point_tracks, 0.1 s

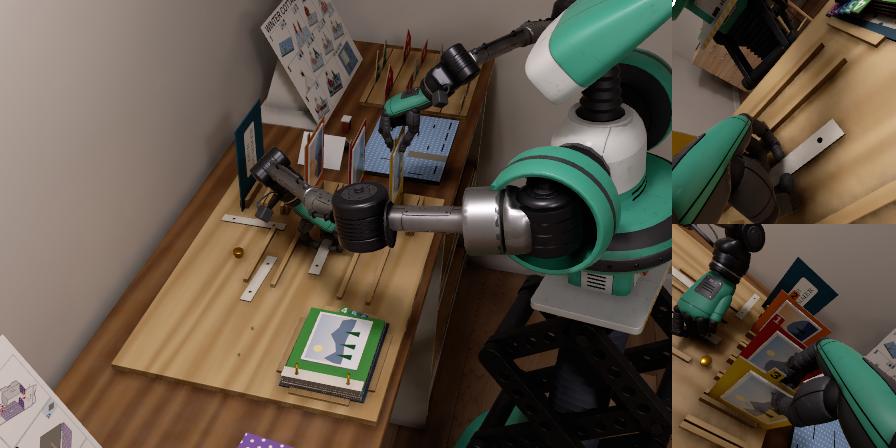R 128 -162 1786, -3 80 60, -96 -19 20, 1, tips 15 39 124, 23 55 125, 6 55 125, -10 41 57, -22 41 51. L -22 53 1780, 4 70 72, -96 -17 22, 8, tips 17 -30 107, 18 -63 108, 6 -44 64, -10 -41 57, -22 -41 52. Base. Camera 1923, 0 -80 -60
0: (401.7, 93.0, 1.714)
1: (402.1, 145.5, 1.784)
2: (392.4, 143.8, 1.788)
3: (0.015, 0.039, 0.124)
4: (0.023, 0.055, 0.125)
5: (0.006, 0.055, 0.125)
6: (-0.010, 0.041, 0.057)
7: (-0.022, 0.041, 0.051)
10: (321.0, 207.5, 1.694)
11: (317.5, 247.8, 1.783)
12: (330.7, 250.2, 1.777)
13: (0.017, -0.030, 0.107)
14: (0.018, -0.063, 0.108)
15: (0.006, -0.044, 0.064)
16: (-0.010, -0.041, 0.057)
17: (-0.022, -0.041, 0.052)
base: (0.000, 0.000, 0.000)

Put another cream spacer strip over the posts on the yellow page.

0: (401.7, 85.7, 1.699)
1: (401.5, 139.5, 1.768)
2: (391.9, 137.8, 1.772)
3: (0.016, 0.052, 0.120)
4: (0.022, 0.049, 0.123)
5: (0.005, 0.049, 0.122)
6: (-0.010, 0.043, 0.056)
7: (-0.021, 0.042, 0.051)
10: (320.3, 208.2, 1.669)
11: (318.0, 249.0, 1.758)
12: (327.6, 250.4, 1.754)
13: (0.017, -0.032, 0.106)
14: (0.019, -0.058, 0.106)
15: (0.006, -0.045, 0.063)
16: (-0.011, -0.042, 0.057)
17: (-0.021, -0.041, 0.052)
